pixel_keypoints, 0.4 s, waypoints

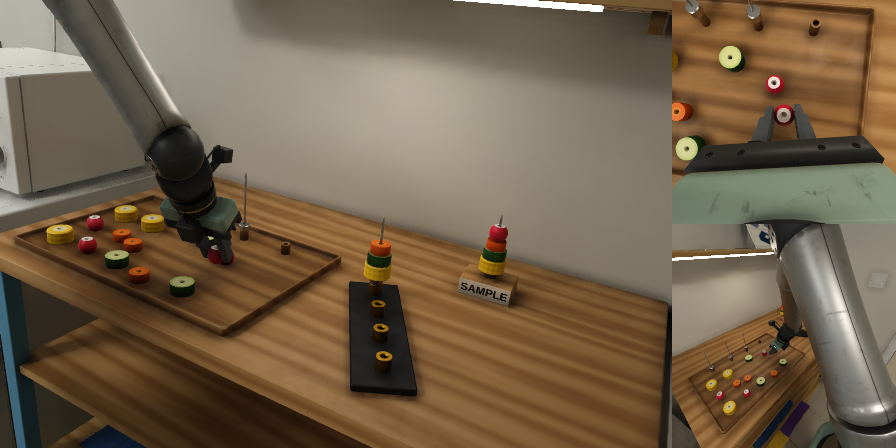R -199 46 954, 10 65 76, 94 20 -29, 27. Base. Camera 454, 8 -93 -36

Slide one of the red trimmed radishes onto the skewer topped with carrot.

R403400464411479466431486466 B500500500
